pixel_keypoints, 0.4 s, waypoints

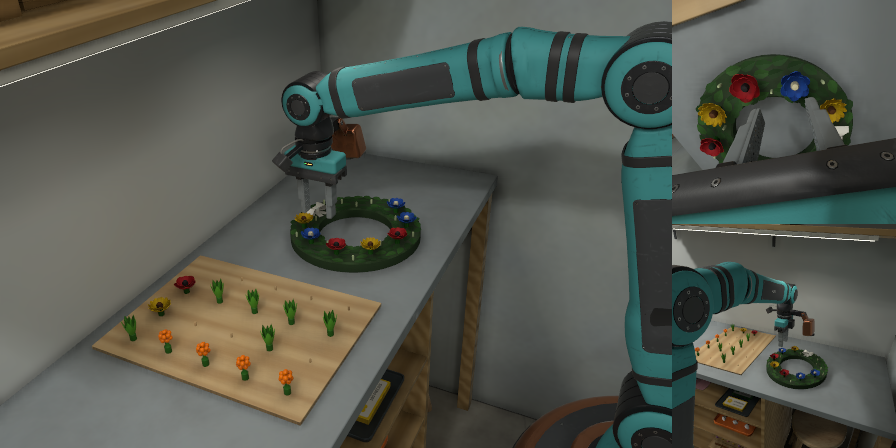R -35 -31 1223, 4 86 51, -88 -21 43, 46. Camera 692, -4 -86 -51

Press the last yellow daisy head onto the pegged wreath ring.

R395432425419524429388514428
